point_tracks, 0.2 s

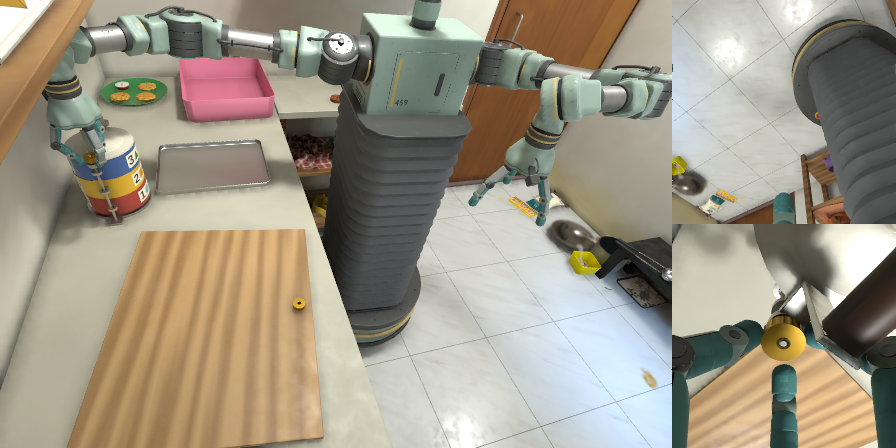R -546 -150 832, -11 72 69, 90 -23 37, 30, tips 0 -24 146, 20 12 147, -19 11 147. L 384 -55 834, -10 72 69, -98 5 -20, 142, tips 0 82 147, 71 -41 147, -71 -41 147. Base. Camera 732, 10 -72 -69
0: (70.4, 105.9, 0.749)
1: (78.1, 157.8, 0.823)
2: (103.8, 154.2, 0.841)
3: (0.000, -0.024, 0.146)
4: (0.020, 0.012, 0.147)
5: (-0.019, 0.011, 0.147)
10: (531.1, 153.2, 0.751)
11: (473.5, 199.9, 0.818)
12: (537.4, 196.9, 0.851)
13: (0.000, 0.082, 0.147)
14: (0.071, -0.041, 0.147)
15: (-0.071, -0.041, 0.147)
base: (0.000, 0.000, 0.000)

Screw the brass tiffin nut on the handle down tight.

0: (69.7, 105.9, 0.748)
1: (80.0, 157.1, 0.824)
2: (100.9, 154.9, 0.838)
3: (0.000, -0.020, 0.144)
4: (0.014, 0.008, 0.144)
5: (-0.014, 0.008, 0.144)
10: (531.1, 153.1, 0.751)
11: (473.5, 199.9, 0.818)
12: (537.5, 196.9, 0.851)
